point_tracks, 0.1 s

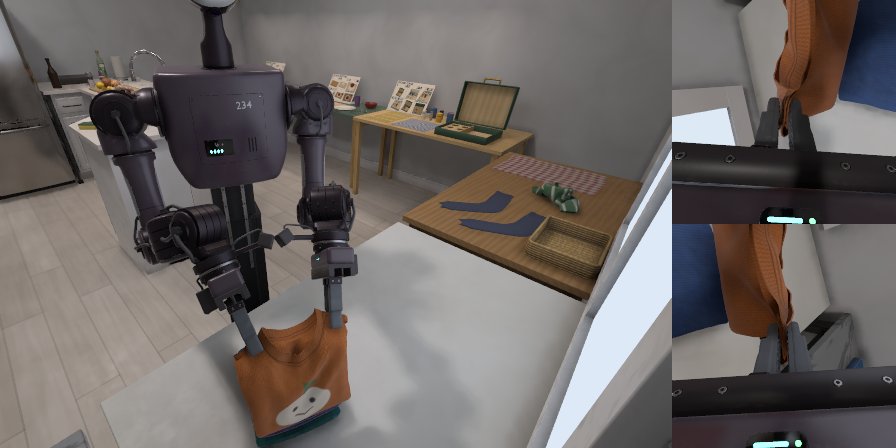R -129 192 517, 43 90 -5, 32 -21 -93, 7. L -3 167 567, 5 98 -20, -32 20 92, 9. Base. Camera 691, 2 -86 -51
0: (221.3, 275.4, 0.523)
1: (252.1, 343.5, 0.529)
2: (253.6, 345.9, 0.505)
10: (329.8, 250.5, 0.591)
11: (330.4, 319.1, 0.580)
12: (335.7, 320.2, 0.554)
base: (0.000, 0.000, 0.000)

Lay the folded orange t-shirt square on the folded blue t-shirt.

0: (222.2, 282.3, 0.526)
1: (252.7, 349.8, 0.533)
2: (254.2, 352.5, 0.509)
10: (330.7, 255.8, 0.594)
11: (331.2, 324.0, 0.584)
12: (336.3, 325.4, 0.558)
